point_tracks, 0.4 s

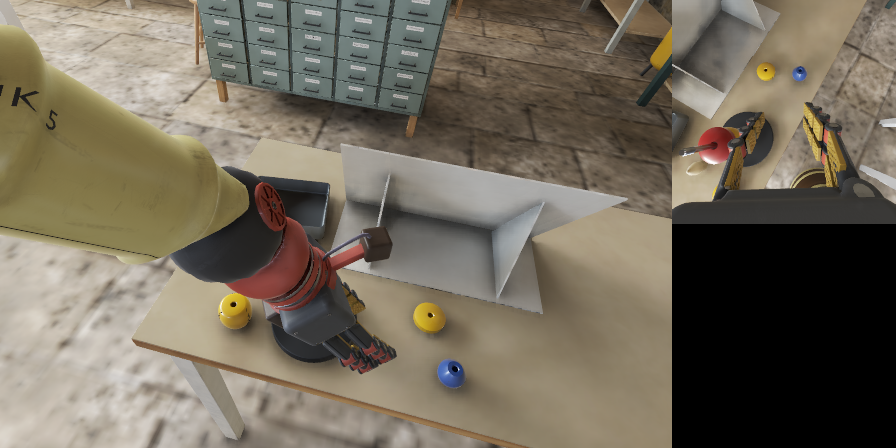R 36 136 473, 42 49 77, 31 71 -63, 64. Camera 604, 6 -66 -74
0: (321.8, 297.2, 0.381)
1: (351.9, 300.6, 0.499)
2: (375.5, 358.9, 0.447)

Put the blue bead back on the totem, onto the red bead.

0: (391.6, 323.5, 0.414)
1: (414.4, 319.9, 0.528)
2: (438.3, 378.4, 0.474)
